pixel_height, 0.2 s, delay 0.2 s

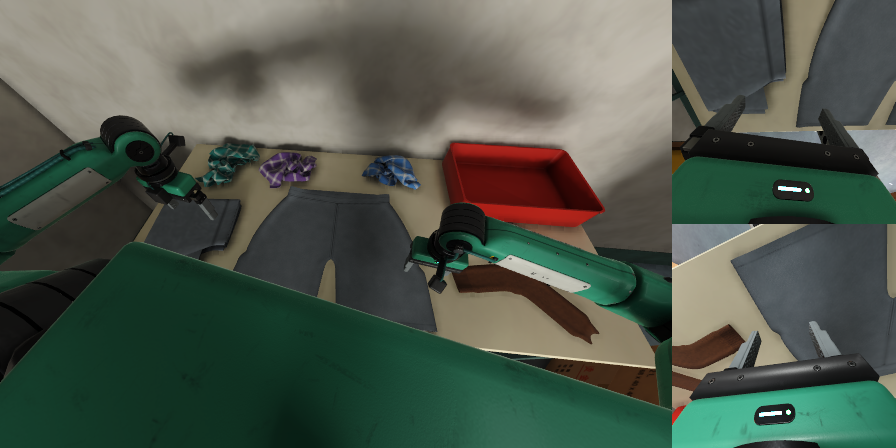R 225 558 215, 0 100 0, -97 0 25, 72. L -374 479 352, 0 100 0, 96 0 -29, 110. Base. Head 17 57. Camera 697, 0 84 54, 100 0 0

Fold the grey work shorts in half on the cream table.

R432299091500486500490 L191208218500500500500 B500500500
